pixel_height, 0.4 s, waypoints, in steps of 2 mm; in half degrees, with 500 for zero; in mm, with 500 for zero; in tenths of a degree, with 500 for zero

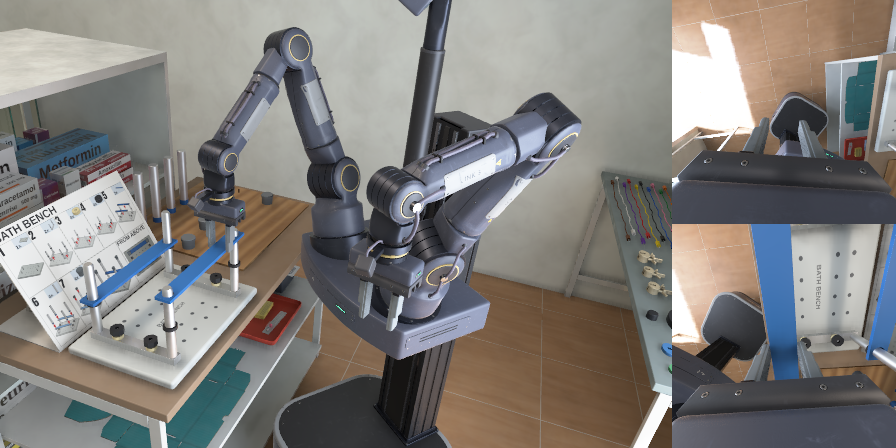R -223 684 1128, 0 100 0, -94 0 34, 37. L 116 554 721, 0 100 0, -83 0 55, 42. Base. Camera 1618, 4 47 88, 100 -8 0

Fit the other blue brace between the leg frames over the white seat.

R219263438500500500463 L377315532 B500500500
